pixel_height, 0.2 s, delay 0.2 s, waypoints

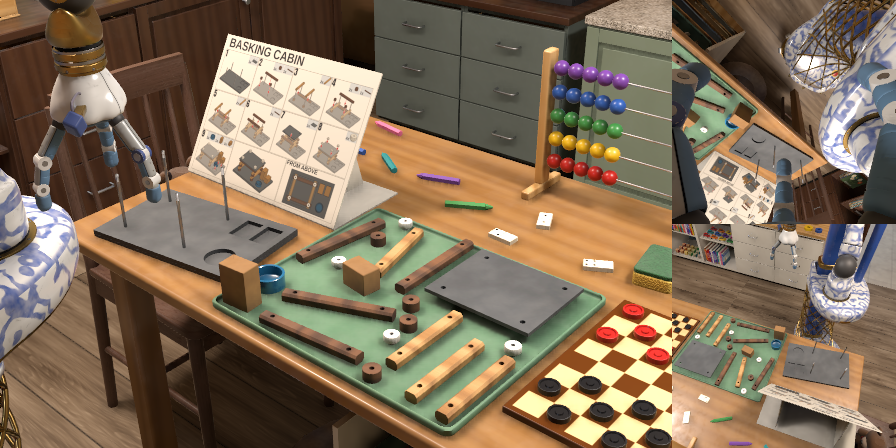R -312 498 1033, 0 100 0, -91 0 43, 134, tips 0 -75 147, 65 38 147, -65 38 147. Base. Camera 840, -2 48 88, 100 4 0

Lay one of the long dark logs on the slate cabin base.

R129160359500526500470t500512500i484491500m516491500
